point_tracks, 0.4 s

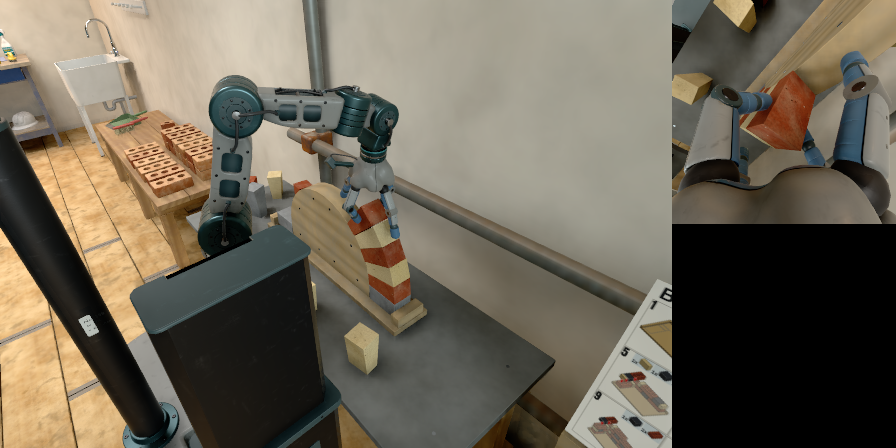R 81 -30 1011, -1 76 65, 80 -38 47, 51, tips 0 -34 156, 98 0 155, 0 36 157, -97 0 156. Base. Camera 821, -7 -83 -56
0: (370.7, 170.6, 0.933)
1: (356.3, 216.4, 0.994)
2: (377.9, 205.9, 1.027)
3: (0.000, -0.034, 0.156)
4: (0.098, 0.000, 0.155)
5: (0.000, 0.036, 0.157)
6: (-0.097, 0.000, 0.156)
base: (0.000, 0.000, 0.000)

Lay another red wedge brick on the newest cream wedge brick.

0: (371.1, 172.1, 0.934)
1: (359.2, 216.7, 0.999)
2: (376.2, 208.3, 1.025)
3: (0.000, -0.027, 0.153)
4: (0.097, 0.000, 0.156)
5: (0.000, 0.022, 0.152)
